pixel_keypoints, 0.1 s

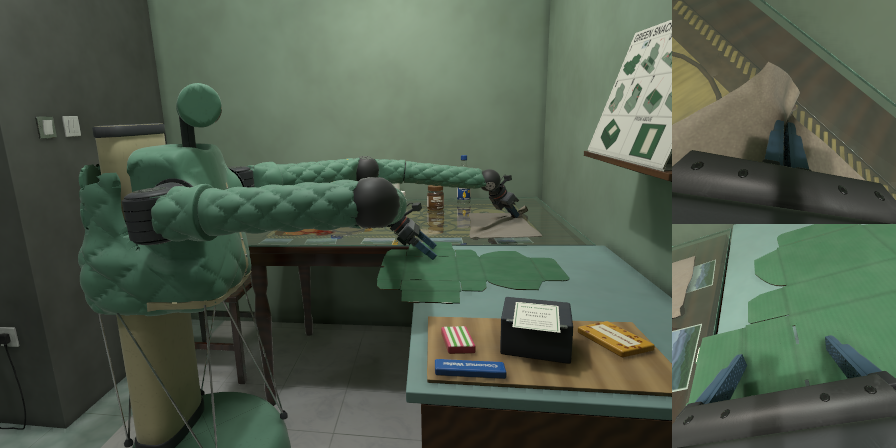R 315 85 1520, 77 63 -1, -20 23 -95, 110. L 749 -41 1947, 65 65 40, 36 19 -91, 4. Base. Camera 463, -6 -97 -23

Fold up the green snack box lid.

R567505500595532503594551497 L660456504681487495670483514 B500500500
